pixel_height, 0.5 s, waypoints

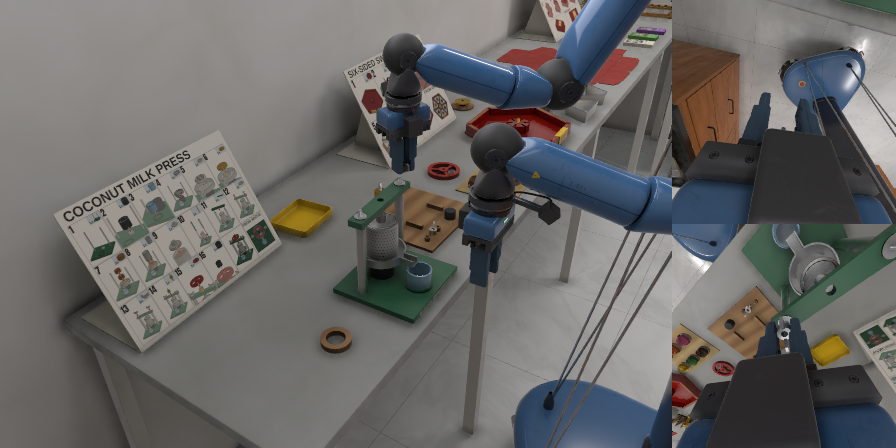R 105 545 1070, 0 100 1, -89 0 -45, 17. L 213 606 789, 0 100 0, 57 0 82, 34. Base. Camera 788, -3 54 84, 100 6 0

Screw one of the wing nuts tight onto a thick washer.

R399168229500500500491 B500500500
